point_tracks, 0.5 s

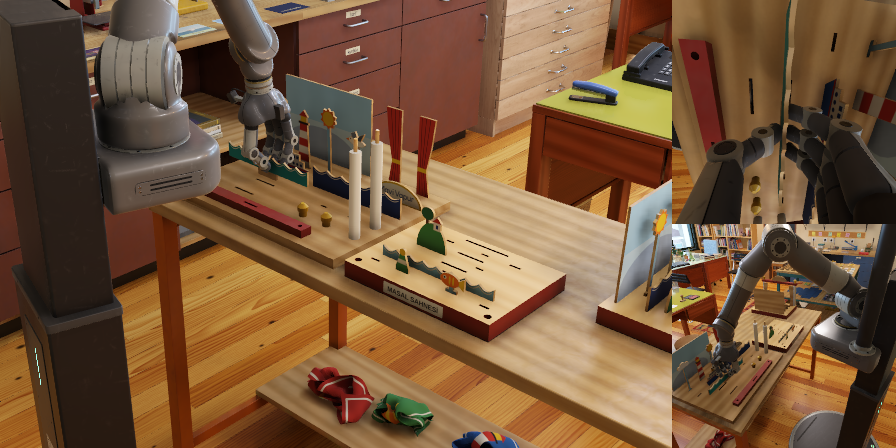R -151 -143 2164, 8 85 52, 68 -43 59, 0, tips 0 -12 175, 30 9 177, 0 9 178, -30 9 178. Base. Camera 917, 0 -90 -44
0: (261.7, 111.5, 2.101)
1: (264.9, 161.6, 2.158)
2: (271.3, 158.1, 2.170)
3: (0.000, -0.012, 0.175)
4: (0.030, 0.009, 0.177)
5: (0.000, 0.009, 0.178)
6: (-0.030, 0.009, 0.178)
base: (0.000, 0.000, 0.000)

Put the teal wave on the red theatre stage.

0: (272.9, 108.9, 1.983)
1: (275.8, 162.1, 2.039)
2: (282.5, 158.5, 2.051)
3: (0.000, 0.017, 0.159)
4: (0.030, -0.005, 0.170)
5: (0.000, -0.006, 0.171)
6: (-0.030, -0.008, 0.170)
